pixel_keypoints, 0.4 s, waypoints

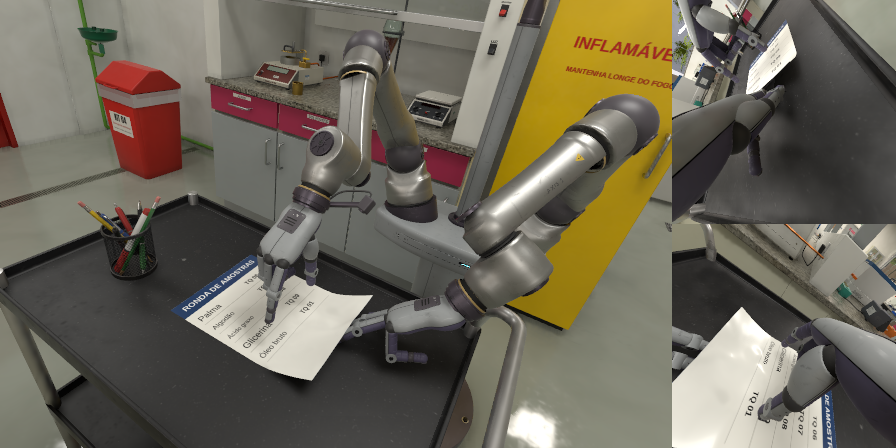R -80 118 631, -10 87 49, -57 35 -74, 62, tips 19 -5 137, 28 111 138, 6 36 99, -11 31 88. L 107 235 615, -15 94 30, 97 20 -14, 34, tips 61 -114 82, 34 -159 105, 5 -170 111, -10 -25 88. Camera 1340, 11 -85 -51

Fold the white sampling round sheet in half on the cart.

R378470585408544569371576570t500500500i500500500m500500500r500500500 L579615500580716499545702501t501500499i500499500m500500500r500500500
